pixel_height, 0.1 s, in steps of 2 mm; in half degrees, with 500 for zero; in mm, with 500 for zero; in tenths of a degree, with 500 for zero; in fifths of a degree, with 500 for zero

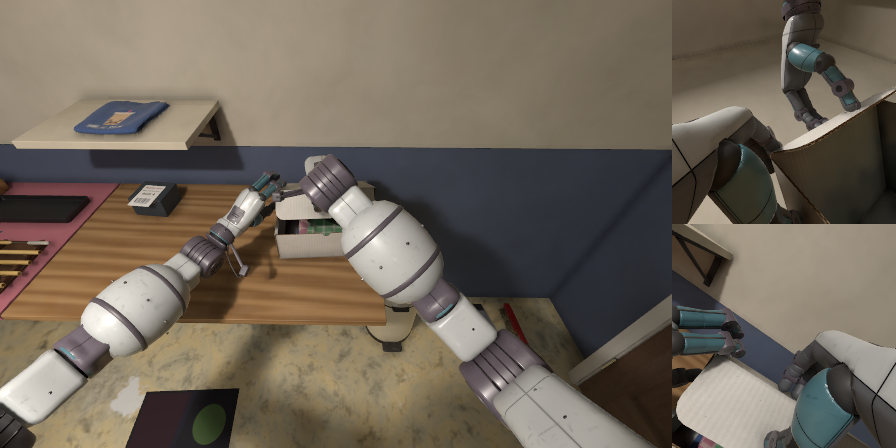R -48 493 642, -3 94 35, -7 -35 93, 52, tips 22 21 153, 30 94 154, 6 94 154. L -171 522 678, 42 28 86, -36 92 -13, 61, tips 21 -18 153, 30 -98 155, 6 -99 154. Base. Head 0 43. Camera 1503, 0 68 73, 100 0 0

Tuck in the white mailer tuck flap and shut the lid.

R317196501501500500499t499500500i499500500m500500500 L274194491500500500499t500500500i500500500 B500500500 E499500
